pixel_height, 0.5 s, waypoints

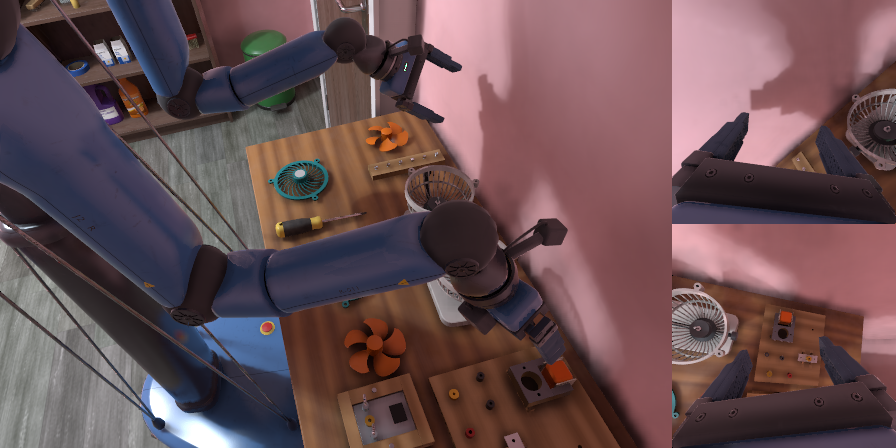R 195 561 279, 46 89 0, 51 -27 -81, 94. L 166 527 758, 83 56 3, -37 59 -71, 94. Base. Camera 768, -6 76 64, 100 8 0

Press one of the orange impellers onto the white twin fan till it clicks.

R518325206 L439094231500500506500 B500500500
